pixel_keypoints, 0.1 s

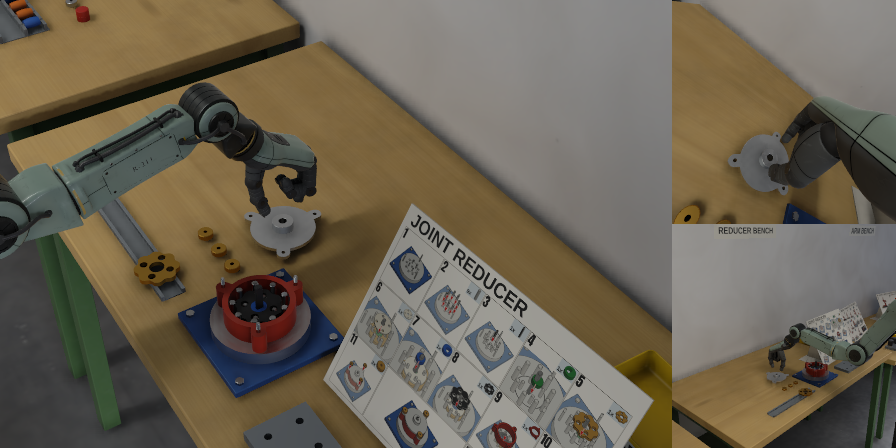R -89 -40 1687, 0 76 65, 85 -35 40, 26, tips 19 24 149, 20 88 150, 8 52 90, -13 49 80. Base. Camera 1975, 0 -76 -66

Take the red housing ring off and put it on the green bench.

R442373500434468500456455499t500499500i500500500m500500500r500500500 B500500500
